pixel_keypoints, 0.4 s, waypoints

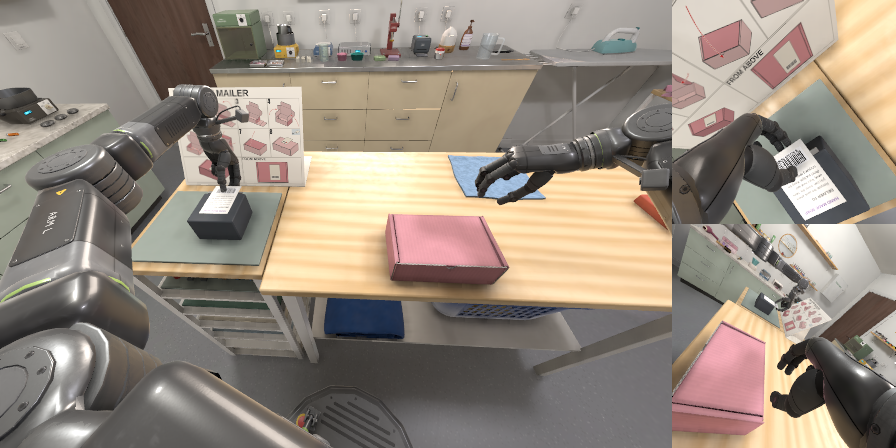R 339 -64 504, -30 56 77, -90 -44 -4, 34, tips 15 22 124, 24 71 125, 6 71 125, -10 40 66, -22 39 60. L -311 -105 674, -2 100 10, -6 9 -99, 30, tips 15 -24 125, 23 -69 125, 6 -69 125, -10 -40 66, -21 -39 60. Base. Head 24 44. Camera 1353, -3 -68 -74

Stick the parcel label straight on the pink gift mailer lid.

R711388503667464502643445502t500500500i500500500m500500500r501500499l500500500 L391381501388443508395445494t500494500i500504500m500504500r500500499l500500500 B500500500
